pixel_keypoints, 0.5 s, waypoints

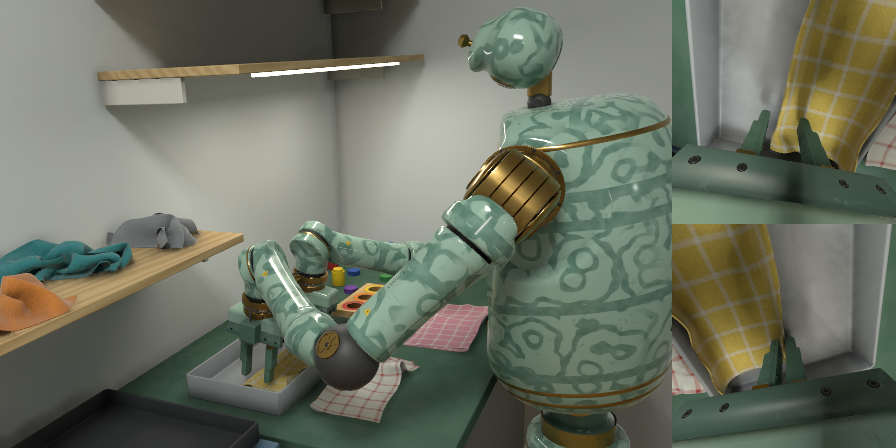R -66 236 1369, -11 94 31, -89 -23 38, 7. L -143 269 1222, -9 95 30, 90 21 -39, 37. Base. Camera 579, -5 -97 -24

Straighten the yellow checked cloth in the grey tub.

R472590500474674499460666501 L420612493438709487408699491 B500501500
